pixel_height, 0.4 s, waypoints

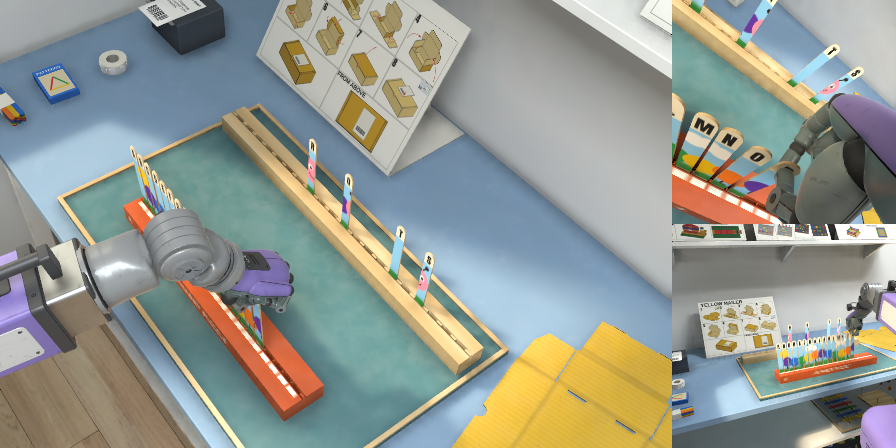R -71 958 652, -4 100 -5, 86 5 51, 0, tips 17 40 103, 20 51 102, 7 33 70, -8 28 65, -17 31 57. Base. Camera 1101, 3 77 64, 100 -4 0

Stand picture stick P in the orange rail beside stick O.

R257305138t503515490i503488490m500500500r500500499l501500501 B500500500
